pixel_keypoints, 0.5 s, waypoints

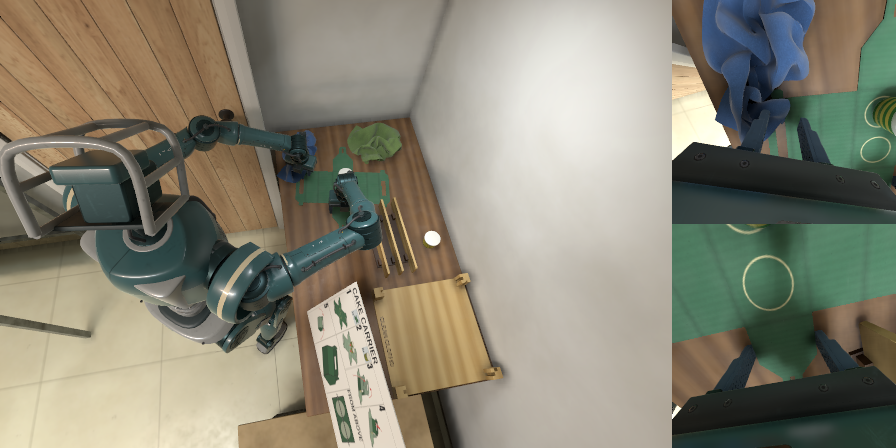R 28 -53 1305, -4 41 91, 100 2 3, 83. L -130 -212 1335, 0 26 97, 95 31 -8, 40. Base. Camera 1179, 4 -41 -91

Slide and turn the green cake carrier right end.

R508456501494478501518479500 L464406519474428518460422518 B500500500
